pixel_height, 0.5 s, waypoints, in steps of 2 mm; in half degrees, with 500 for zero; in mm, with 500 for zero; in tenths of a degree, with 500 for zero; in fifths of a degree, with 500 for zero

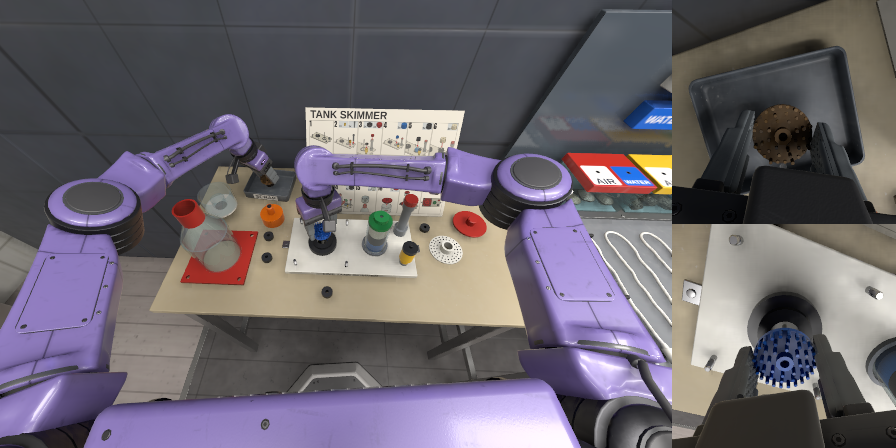R -39 522 361, 0 100 0, 88 0 47, 50. L -223 545 591, 19 94 29, 85 -1 -53, 51. Base. Head -3 54. Camera 1385, 0 81 59, 100 0 0

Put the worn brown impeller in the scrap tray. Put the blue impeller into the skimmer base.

R320230429500500500490 L268178412500500500490 B500500500
